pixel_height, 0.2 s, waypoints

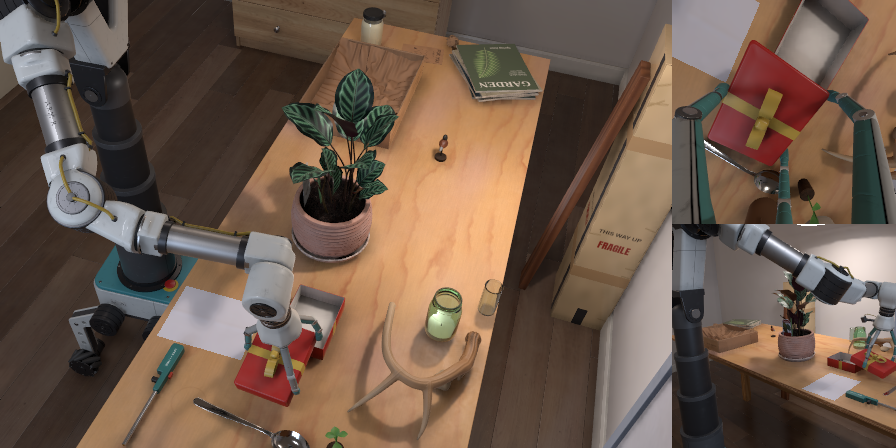R -40 1199 766, 12 98 17, 94 -6 -33, 144, tips 0 -95 199, 64 38 205, -56 33 206. Base. Camera 1270, 3 72 69, 100 -4 0

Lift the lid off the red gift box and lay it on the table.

R290353086484499511485t500507502i497495501m501497500 B500500500
